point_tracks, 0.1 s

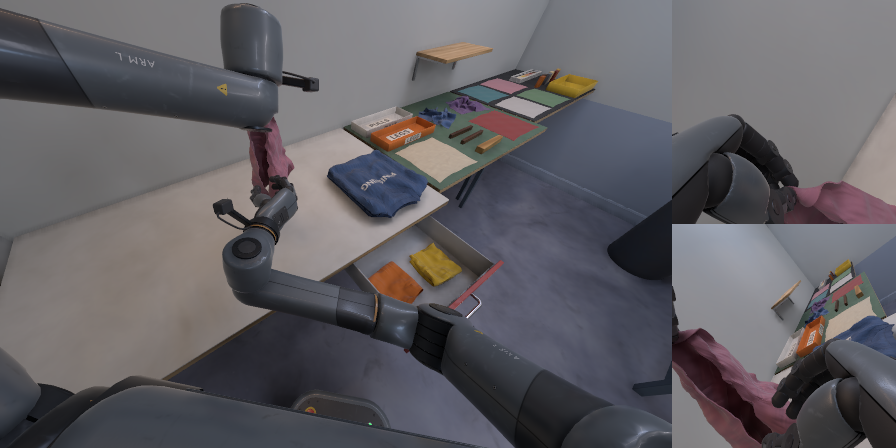R -162 -87 536, -54 -48 69, 84 -42 36, 24, tips 17 27 124, 25 67 125, 6 67 125, -14 68 121. L -176 -254 498, -34 35 87, 21 93 -30, 0, tips 18 -47 120, 25 -60 125, 6 -56 123, -13 -53 121. Base. Head 9 49. Camera 1437, 0 -66 -75
0: (285.5, 208.1, 0.453)
1: (256.6, 189.0, 0.528)
2: (274.3, 182.3, 0.544)
3: (0.017, 0.027, 0.124)
4: (0.025, 0.067, 0.125)
5: (0.006, 0.067, 0.125)
6: (-0.014, 0.068, 0.121)
10: (255.6, 50.3, 0.393)
11: (254.2, 109.8, 0.495)
12: (253.3, 102.6, 0.501)
13: (0.018, -0.047, 0.120)
14: (0.025, -0.060, 0.125)
15: (0.006, -0.056, 0.123)
16: (-0.013, -0.053, 0.121)
base: (0.000, 0.000, 0.000)
head: (0.150, 0.849)

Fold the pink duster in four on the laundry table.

0: (278.4, 206.0, 0.459)
1: (252.7, 184.9, 0.534)
2: (270.7, 179.1, 0.549)
6: (-0.015, 0.068, 0.121)
10: (255.1, 50.3, 0.393)
11: (253.9, 109.8, 0.494)
12: (252.9, 102.6, 0.500)
13: (0.022, -0.071, 0.105)
14: (0.023, -0.037, 0.115)
15: (0.006, -0.049, 0.120)
16: (-0.013, -0.054, 0.121)
